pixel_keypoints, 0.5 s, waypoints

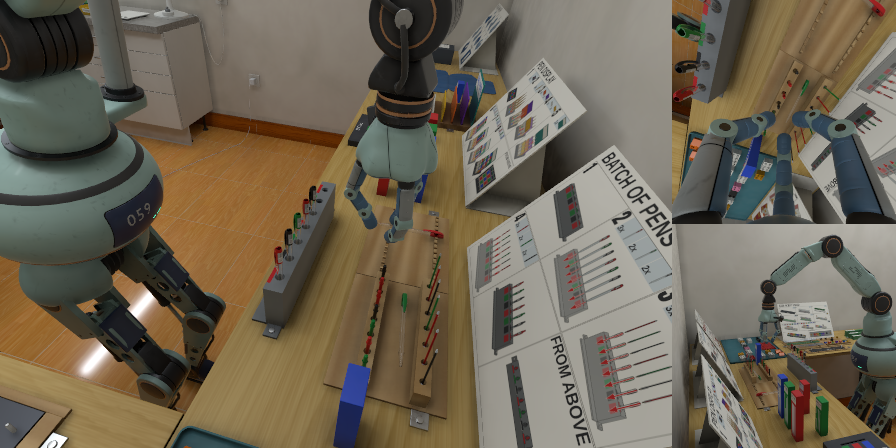R 69 -1 487, -2 77 64, 95 21 -22, 23, tips 0 -20 147, 17 10 147, -17 10 147. Base. Camera 1270, 6 -78 -62

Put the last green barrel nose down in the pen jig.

R567409521537517513567527519t500500500i500500500m500500500
